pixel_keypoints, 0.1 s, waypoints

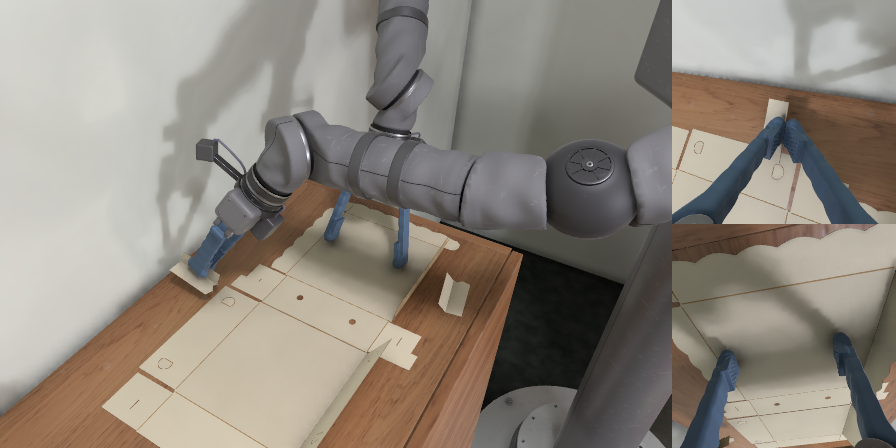R 47 33 922, -18 91 37, 85 33 -41, 110. L -195 58 843, -60 61 51, 41 -31 85, 0. Camera 1426, 0 -77 -63

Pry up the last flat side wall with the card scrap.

R544431506494515506565557506 L412475483373547486365554485
